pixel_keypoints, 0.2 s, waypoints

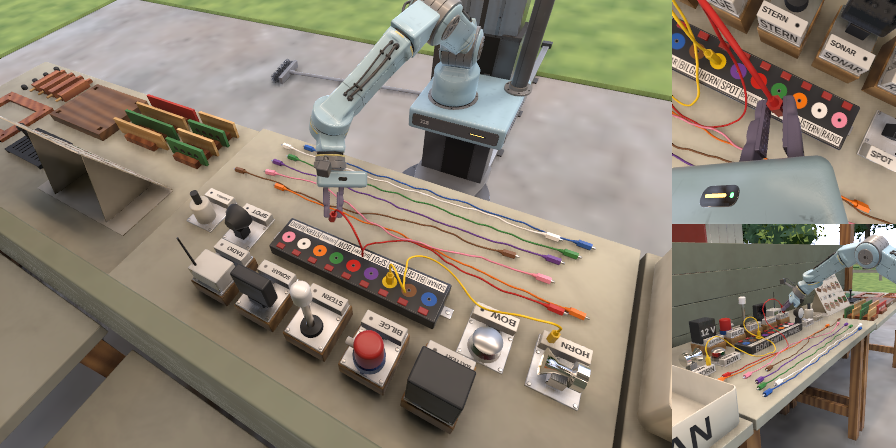R -14 -26 824, -1 100 7, -99 -1 -11, 15. Camera 768, -9 -63 -77

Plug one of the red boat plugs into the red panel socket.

R506416492508502467497500473
